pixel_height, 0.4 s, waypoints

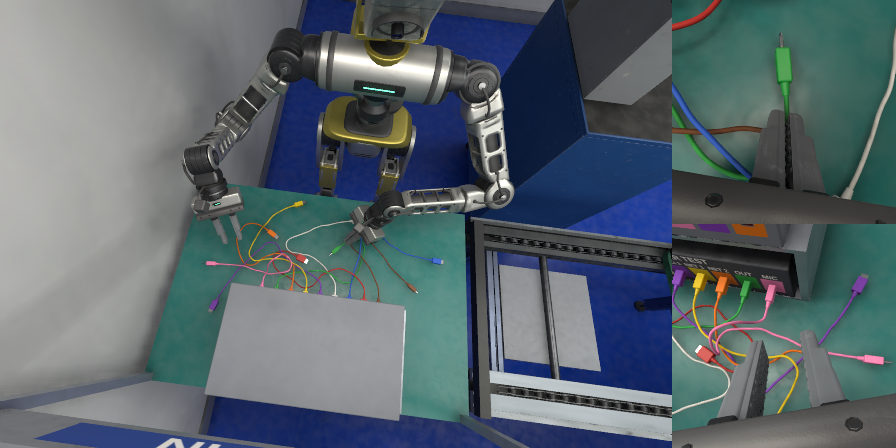R -239 778 252, 19 77 -62, -96 0 -29, 27. L 79 951 300, -50 83 -24, -44 0 90, 2. Base. Camera 971, 4 94 35, 100 -4 0

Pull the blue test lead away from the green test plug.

R231236193 L347237029500497500498
